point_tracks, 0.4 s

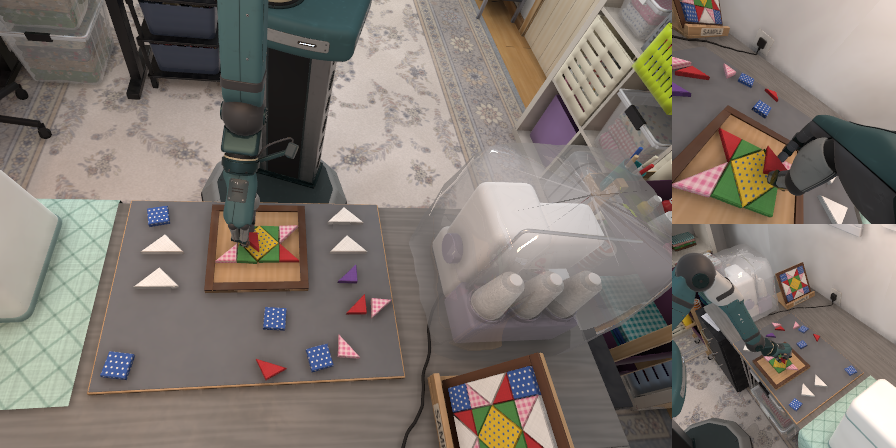R -174 20 811, -7 56 83, -15 81 -56, 7, tips 15 32 125, 16 64 125, 6 44 68. Base. Camera 782, 14 -54 -83
0: (239.5, 196.2, 0.711)
1: (249.0, 227.6, 0.818)
2: (245.3, 239.0, 0.803)
3: (0.015, 0.032, 0.125)
4: (0.016, 0.064, 0.125)
5: (0.006, 0.044, 0.068)
base: (0.000, 0.000, 0.000)

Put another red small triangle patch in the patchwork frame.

0: (215.9, 183.8, 0.738)
1: (227.6, 217.1, 0.843)
2: (223.8, 224.9, 0.832)
3: (0.015, 0.036, 0.124)
4: (0.016, 0.060, 0.124)
5: (0.006, 0.044, 0.069)
